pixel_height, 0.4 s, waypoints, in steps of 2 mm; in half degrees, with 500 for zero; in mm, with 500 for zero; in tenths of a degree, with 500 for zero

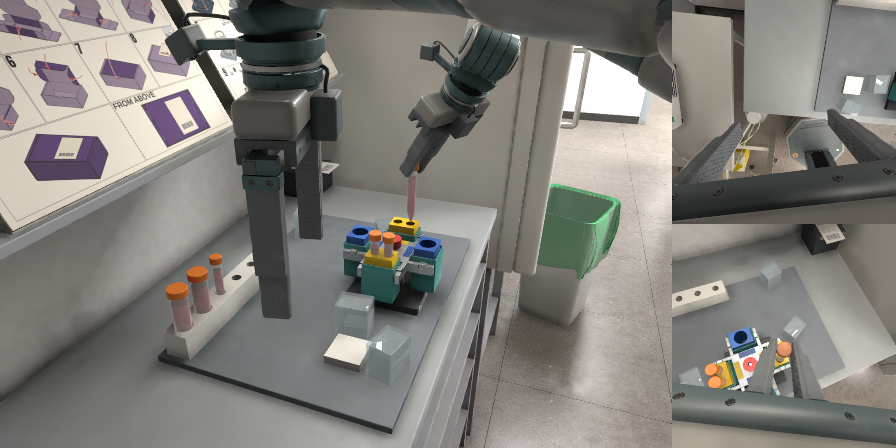R 133 343 907, -33 84 44, 80 0 60, 20. L -44 254 429, 0 100 0, 16 0 99, 128. Base. Camera 1484, -1 45 89, 100 2 0

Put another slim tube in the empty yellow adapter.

R412183554501501501497 L295259615500500500500 B500500500
